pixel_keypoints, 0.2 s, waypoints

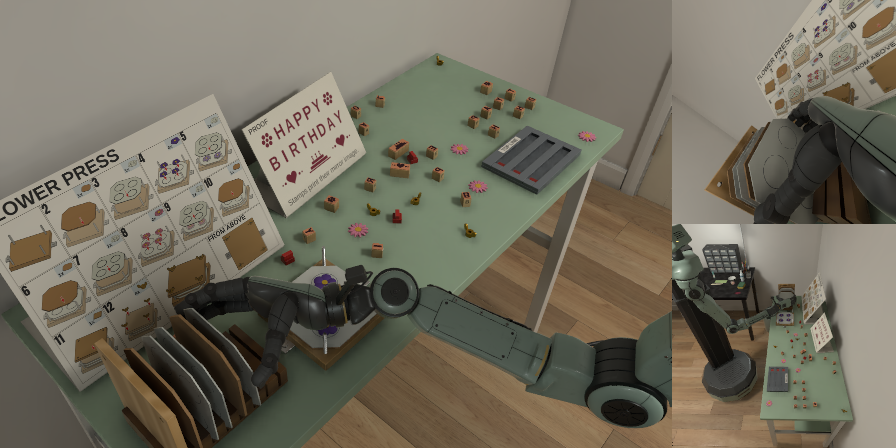R -165 166 858, -69 59 -43, -72 -47 51, 115, tips 20 -28 139, 27 137 142, 5 137 142, -16 136 140. Base. Camera 823, -1 -72 -69

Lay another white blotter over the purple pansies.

R443593495412717494352634495t500506502i500492503m500497501r500498501 B500500500
